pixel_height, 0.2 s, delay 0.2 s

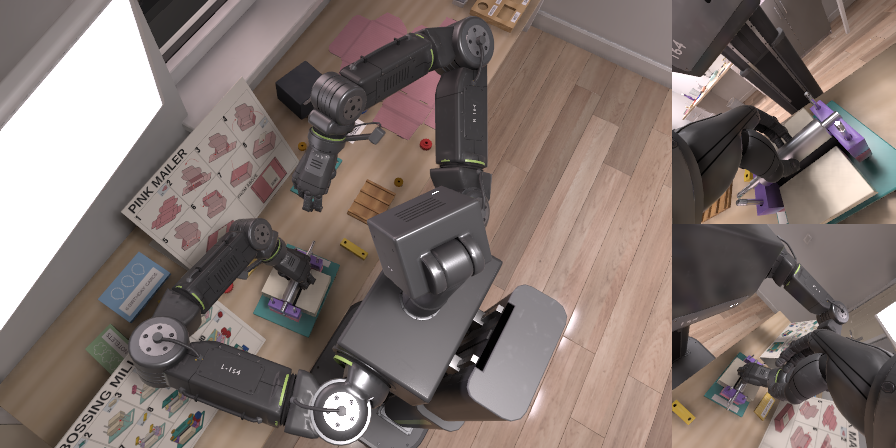R -11 807 389, 0 100 0, -43 0 -90, 22, tips 13 22 105, 20 57 106, 5 57 105, -8 34 56, -18 33 50. L -71 1093 309, 0 100 1, -92 0 39, 23, tips 13 -21 104, 19 -57 105, 4 -56 105, -8 -36 47, -18 -35 43. Base. Camera 1178, 2 92 38, 100 -2 0

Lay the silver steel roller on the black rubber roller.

R319196371500500500499t500501500i500499500m500500500r500500500l500500500 L295280085500500500503t500502500i500498500m500499500r500501500l500500500 B500500500
